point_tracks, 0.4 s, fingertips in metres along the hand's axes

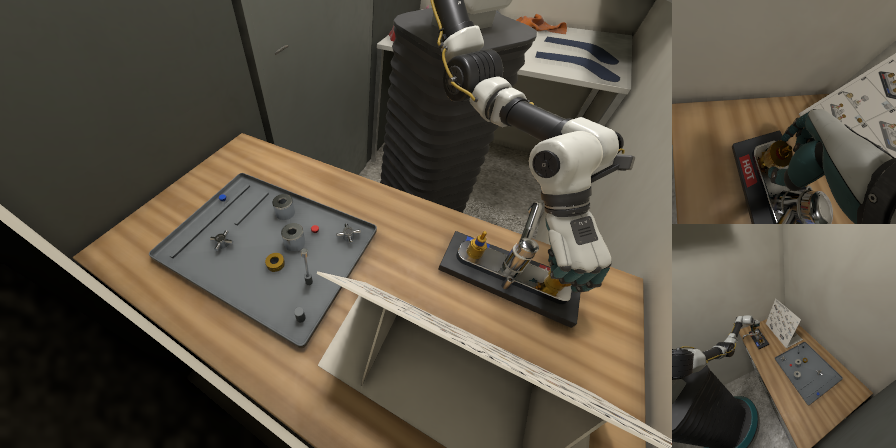R 425 91 565, 16 62 77, 20 74 -64, 30, tips 16 15 124, 15 75 125, 6 45 69, -10 42 61, -22 41 56. Base. Camera 589, -4 -65 -76
0: (597.1, 233.8, 0.472)
1: (556.0, 261.3, 0.580)
2: (574.4, 283.9, 0.549)
3 thumb: (0.016, 0.015, 0.124)
4 index: (0.015, 0.075, 0.125)
5 middle: (0.006, 0.045, 0.069)
6 ring: (-0.010, 0.042, 0.061)
7 little: (-0.022, 0.041, 0.056)
base: (0.000, 0.000, 0.000)

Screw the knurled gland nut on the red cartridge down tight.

0: (596.9, 233.9, 0.472)
1: (558.7, 264.9, 0.575)
2: (570.9, 280.0, 0.554)
3 thumb: (-0.004, 0.028, 0.124)
4 index: (0.034, 0.063, 0.125)
5 middle: (0.006, 0.045, 0.068)
6 ring: (-0.010, 0.042, 0.062)
7 little: (-0.021, 0.041, 0.055)
